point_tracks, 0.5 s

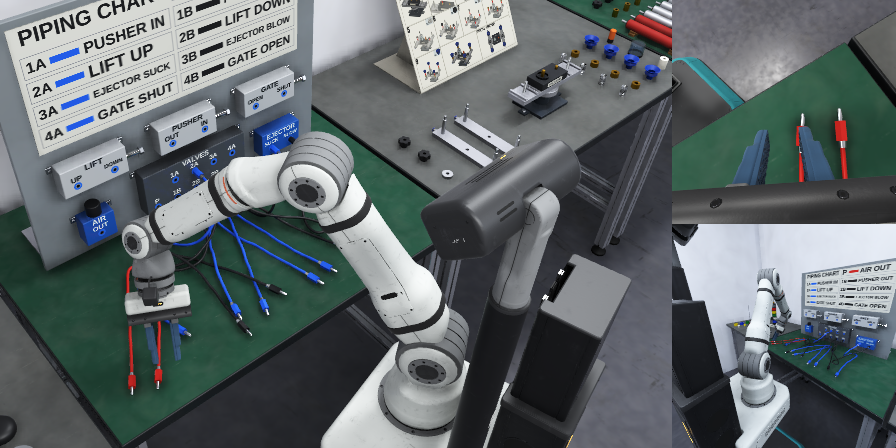R -309 237 1413, 8 96 26, -97 14 -20, 28. Base. Camera 1222, 4 -72 -69
0: (155.6, 291.4, 1.381)
1: (178.6, 351.0, 1.418)
2: (151.6, 355.6, 1.408)
base: (0.000, 0.000, 0.000)

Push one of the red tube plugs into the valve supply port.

0: (152.1, 310.1, 1.406)
1: (171.1, 369.5, 1.441)
2: (144.5, 371.5, 1.436)
